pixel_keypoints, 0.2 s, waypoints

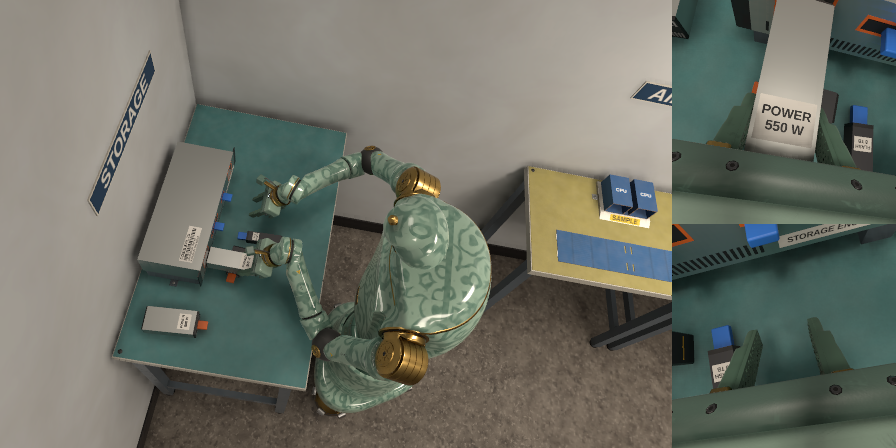R -274 -57 1777, -71 24 67, 13 -88 45, 48. L -288 124 1650, -74 22 64, 14 -87 46, 54. Base. Camera 1654, 13 -44 -89

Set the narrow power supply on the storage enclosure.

R441459500 L430546499407543497402570500 B500500500
